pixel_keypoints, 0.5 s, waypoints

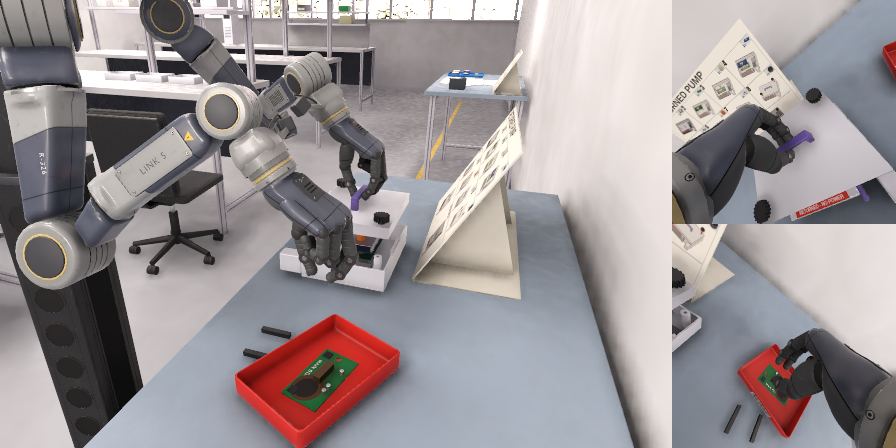R -18 60 612, -1 91 42, 94 14 -30, 16, tips 15 31 124, 24 62 126, 6 62 125, -10 40 66, -22 39 60. L 48 -63 865, -1 91 41, -94 -15 30, 9, tips 15 -34 124, 24 -59 125, 7 -58 126, -10 -42 56, -22 -42 51. Base. Camera 447, 1 -91 -42

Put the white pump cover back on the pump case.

R485441500475561499496567501t500499500i500500500m500500500r500500500l500500500 L525359487517451486528453489t501485495i499506498m499509496r500500500l500500500 B500500500
